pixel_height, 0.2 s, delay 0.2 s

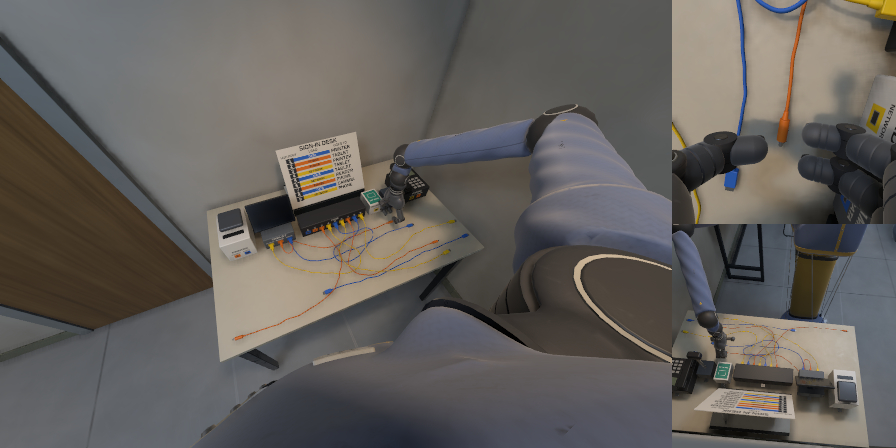R 275 882 727, 5 100 1, -47 1 88, 26, tips 0 -25 159, 15 24 160, -15 23 160. Base. Camera 938, 0 79 61, 100 0 0

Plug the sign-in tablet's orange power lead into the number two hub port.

R387221018500500500499t500500500i500500500m500500500 B500500500
